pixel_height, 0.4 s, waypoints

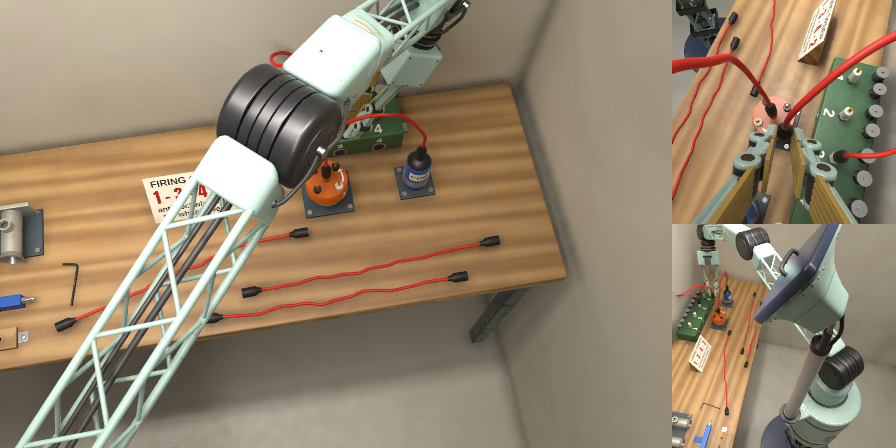R 29 1221 708, -43 86 -26, -34 11 93, 19. Base. Camera 1438, 0 93 37, 100 0 0

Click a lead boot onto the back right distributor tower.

R343143170501482515481 B500500500
